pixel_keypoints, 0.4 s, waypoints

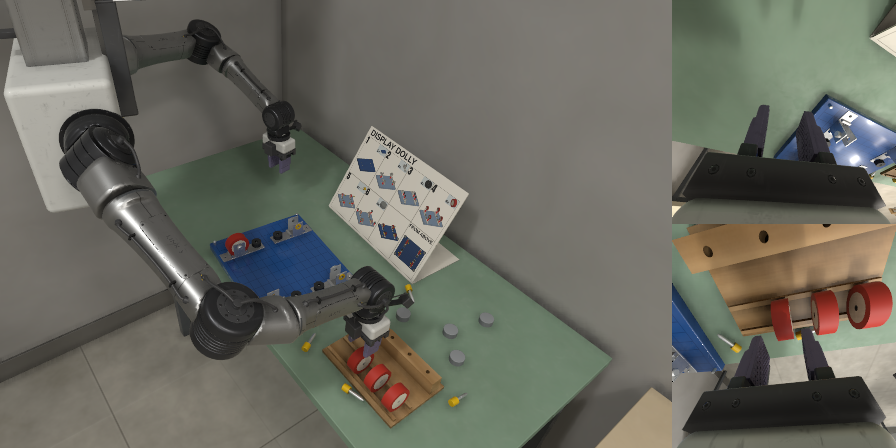R 62 266 1165, -6 77 64, 61 53 -59, 42. L -180 -187 1633, -6 77 63, 76 45 -48, 36. Base. Camera 1052, 6 -77 -63

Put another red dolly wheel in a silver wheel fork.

R530639524516677522533704523 L442361500 B500500500
